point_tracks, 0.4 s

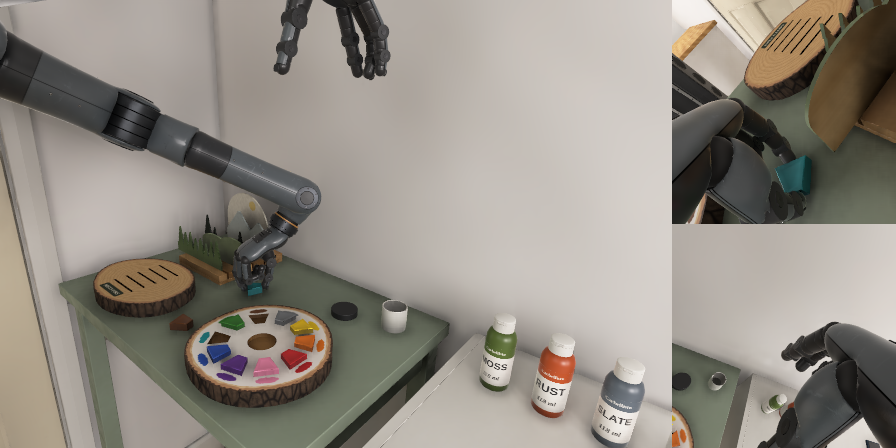R -13 -198 529, -3 94 33, 83 -16 53, 96, tips 17 -13 122, 29 106 123, 6 107 125, -18 107 121. L -178 132 926, -4 94 33, 88 -12 46, 15, tips 17 -24 123, 25 -67 125, 6 -44 73, -13 -40 66. Camera 453, 3 -94 -33
0: (327.1, -46.8, 0.490)
1: (282.8, 62.1, 0.498)
2: (361.9, 66.1, 0.560)
3: (0.017, -0.013, 0.122)
4: (0.029, 0.106, 0.123)
5: (0.006, 0.107, 0.125)
6: (-0.018, 0.107, 0.121)
10: (252.0, 232.1, 0.886)
11: (261.2, 282.2, 0.934)
12: (245.7, 285.3, 0.918)
13: (0.017, -0.024, 0.123)
14: (0.025, -0.067, 0.125)
15: (0.006, -0.044, 0.073)
16: (-0.013, -0.040, 0.066)

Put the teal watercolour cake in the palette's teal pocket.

0: (327.0, -46.8, 0.490)
1: (282.8, 62.1, 0.498)
2: (361.8, 66.0, 0.560)
10: (249.3, 217.6, 0.854)
11: (254.8, 271.0, 0.898)
12: (245.5, 272.5, 0.889)
13: (0.018, -0.036, 0.121)
14: (0.024, -0.055, 0.122)
15: (0.006, -0.044, 0.069)
16: (-0.013, -0.040, 0.060)
